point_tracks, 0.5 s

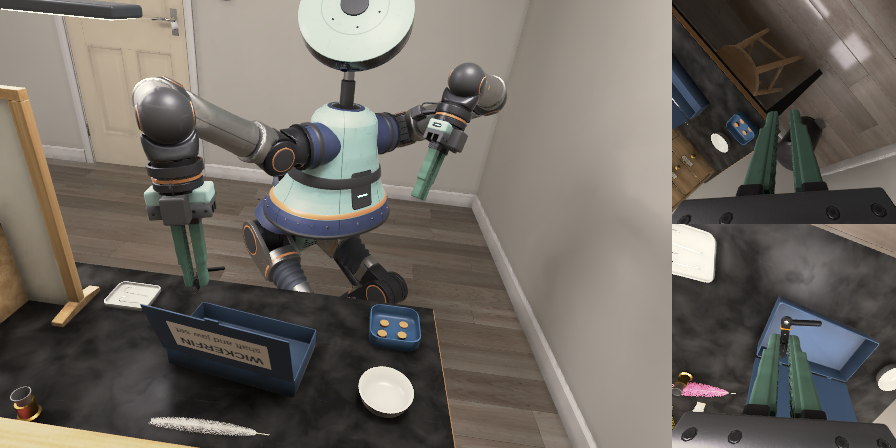R -203 76 591, 3 92 39, 100 -6 7, 8. L 167 -62 808, -36 92 13, 61 13 78, 12. Camera 473, 8 -87 -49
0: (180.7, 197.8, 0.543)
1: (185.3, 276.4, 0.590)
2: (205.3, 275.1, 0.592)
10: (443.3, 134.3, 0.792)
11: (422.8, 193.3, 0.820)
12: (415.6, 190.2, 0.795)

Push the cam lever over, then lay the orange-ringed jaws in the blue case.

0: (247.6, 169.5, 0.551)
1: (260.7, 245.0, 0.609)
2: (273.7, 241.5, 0.613)
10: (429.0, 134.2, 0.768)
11: (400.1, 189.5, 0.755)
12: (397.0, 184.2, 0.739)
